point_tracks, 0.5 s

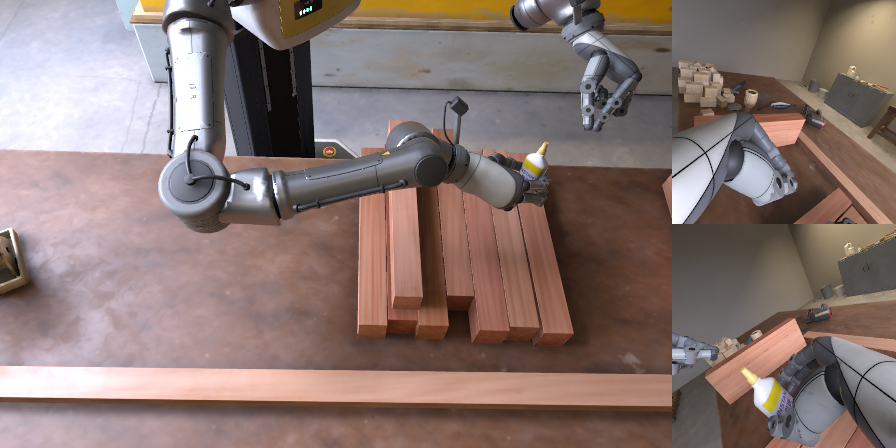R 336 -84 929, 72 -13 69, 57 68 -47, 32, tips 14 24 134, 26 71 135, 7 72 135, -11 47 60. L 427 -165 879, -28 95 12, -94 -29 15, 0, tips 17 -41 135, 18 -53 135, 7 -47 76, -11 -43 68. Camera 899, 0 -56 -83
0: (493.4, 179.7, 0.847)
1: (518.1, 165.1, 0.941)
2: (540.0, 184.0, 0.917)
3: (0.014, 0.024, 0.134)
4: (0.026, 0.071, 0.135)
5: (0.007, 0.072, 0.135)
6: (-0.011, 0.047, 0.060)
10: (620.4, 49.6, 0.865)
11: (589.3, 120.6, 0.881)
12: (601.7, 123.8, 0.877)
13: (0.017, -0.041, 0.135)
14: (0.018, -0.053, 0.135)
15: (0.007, -0.047, 0.076)
16: (-0.011, -0.043, 0.068)

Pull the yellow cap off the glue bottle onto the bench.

0: (493.4, 179.6, 0.847)
1: (521.4, 167.9, 0.938)
2: (536.6, 181.0, 0.921)
3: (0.016, 0.070, 0.115)
4: (0.022, 0.049, 0.127)
5: (0.006, 0.050, 0.125)
10: (589.5, 52.6, 0.881)
11: (557.2, 121.3, 0.893)
12: (576.3, 126.2, 0.889)
13: (0.016, -0.031, 0.134)
14: (0.016, -0.070, 0.136)
15: (0.007, -0.047, 0.080)
16: (-0.011, -0.043, 0.071)
